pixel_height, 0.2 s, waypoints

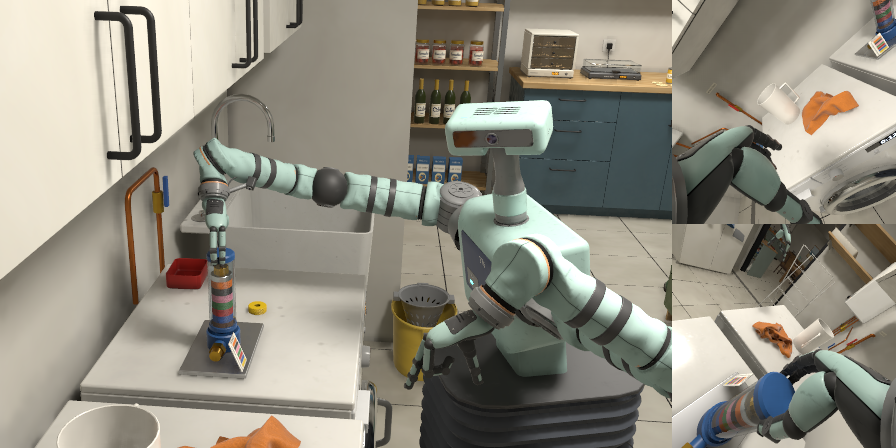R -225 604 1391, 1 100 -1, 6 -1 -100, 51, tips 11 7 104, 20 71 105, 5 70 105. L 164 564 876, 0 100 0, 99 0 16, 61, tips 13 10 103, 13 -89 104, 5 -37 63. Base. Camera 832, 1 36 93, 100 -2 0

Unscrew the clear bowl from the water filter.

R220253229501490501487t500499500i500501500m500501500 L443380267500500500499t500500500i500500500m500500500 B500500500
